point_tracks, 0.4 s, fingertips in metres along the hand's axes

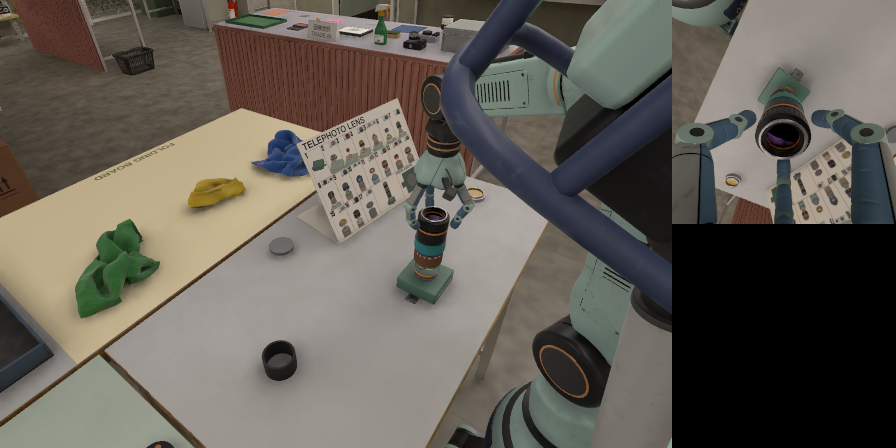R 198 -17 826, 4 78 62, -86 -30 42, 71, tips 0 -44 146, 38 22 146, -38 21 146. Base. Camera 701, -4 -79 -62
0: (439.8, 163.2, 0.751)
1: (454.4, 221.4, 0.806)
2: (411.4, 208.5, 0.845)
3 thumb: (0.000, -0.044, 0.146)
4 index: (0.038, 0.022, 0.146)
5 middle: (-0.038, 0.021, 0.146)
base: (0.000, 0.000, 0.000)

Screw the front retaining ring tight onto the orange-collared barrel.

0: (439.9, 163.1, 0.751)
1: (450.0, 214.7, 0.824)
2: (414.8, 214.9, 0.827)
3 thumb: (0.000, -0.036, 0.146)
4 index: (0.029, 0.017, 0.145)
5 middle: (-0.029, 0.017, 0.145)
